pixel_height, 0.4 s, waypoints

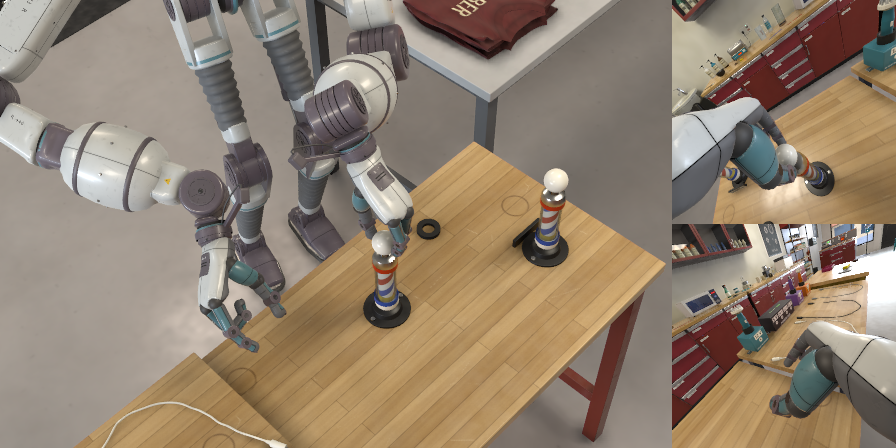R -215 1419 959, 66 64 -40, -52 0 -85, 38, tips 21 18 153, 21 98 155, 9 54 93. L 0 1353 1087, 1 100 1, -72 0 69, 22, tips 22 -28 153, 23 -85 155, 9 -56 79. Base. Camera 1565, -5 77 64, 100 6 0

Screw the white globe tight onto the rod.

R262325146500500500501t500500500i500500500m500500500 L383239212498528500485t502480496i503517496m500500500 B500500500
